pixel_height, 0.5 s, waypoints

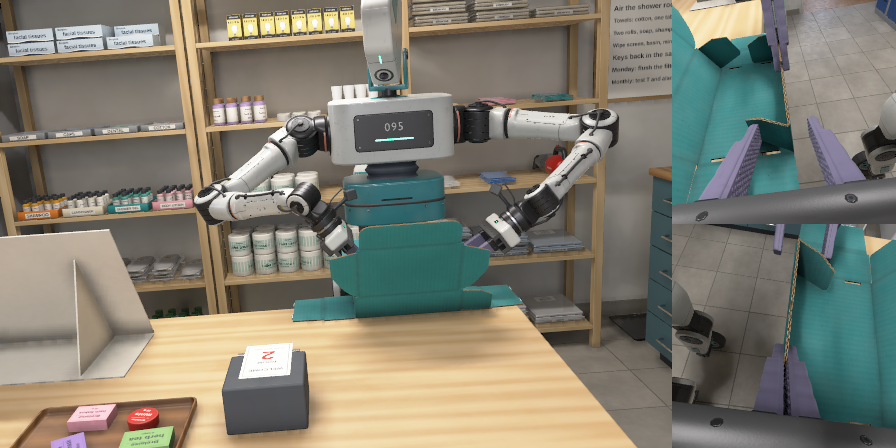R 69 463 1345, 62 79 1, 2 0 -100, 3. L 225 447 1341, -83 56 -1, -2 0 100, 57. Base. Camera 497, -2 23 97, 100 7 0

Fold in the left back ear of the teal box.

R379280035500500500497 L469260071500500500501 B500500500
